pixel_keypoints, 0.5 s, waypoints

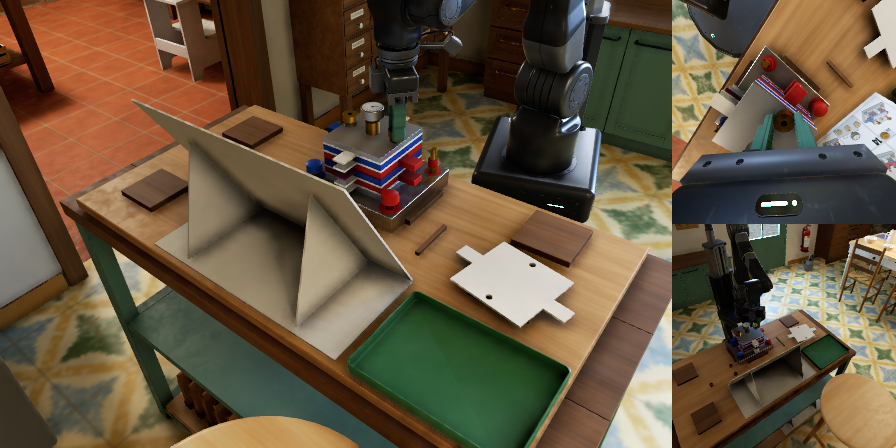R 106 -166 964, 6 78 62, 9 61 -78, 29. Base. Camera 645, -6 -78 -62

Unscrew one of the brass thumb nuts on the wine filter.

R560254496560341500559366492 B500499500
